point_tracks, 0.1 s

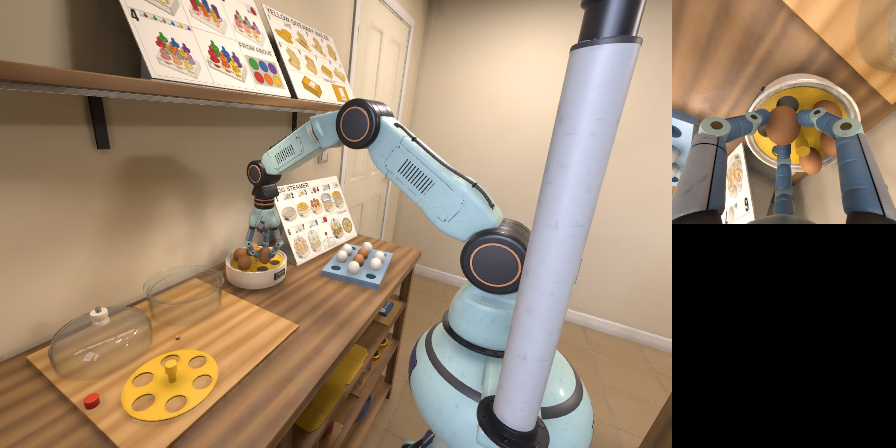R -224 88 961, -8 94 34, -91 -21 35, 35, tips 0 -26 146, 21 12 146, -23 13 146. Base. Camera 540, 8 -94 -34
0: (263.4, 214.8, 0.920)
1: (270.8, 253.1, 0.951)
2: (256.2, 249.0, 0.970)
3: (0.000, -0.026, 0.146)
4: (0.021, 0.012, 0.146)
5: (-0.023, 0.013, 0.146)
base: (0.000, 0.000, 0.000)

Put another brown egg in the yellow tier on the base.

0: (261.5, 218.2, 0.920)
1: (266.7, 255.9, 0.954)
2: (256.1, 252.7, 0.968)
3: (0.000, -0.016, 0.142)
4: (0.008, 0.005, 0.140)
5: (-0.010, 0.004, 0.140)
